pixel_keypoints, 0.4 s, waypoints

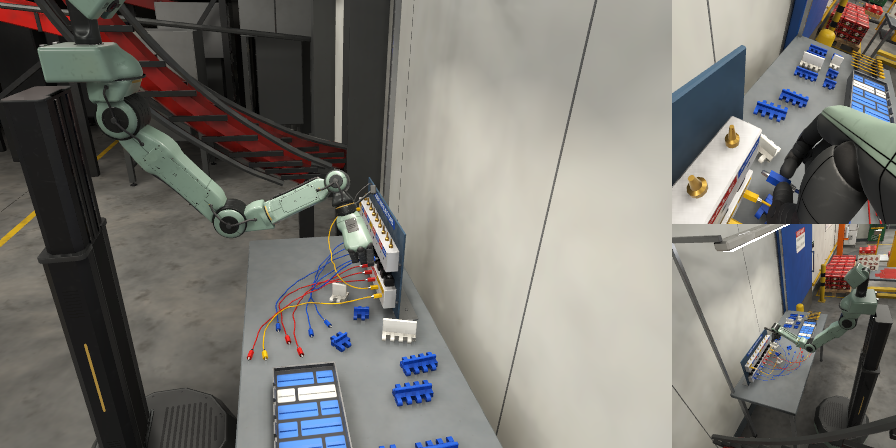R 100 114 1380, 26 76 60, 15 58 -80, 0, tips 22 41 129, 25 66 131, 8 54 76, -14 52 67. Base. Camera 885, 1 -90 -43

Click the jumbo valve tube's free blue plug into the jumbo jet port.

R529511500536551501537557501t501505498i501495497m500500500r500500500 B500500500
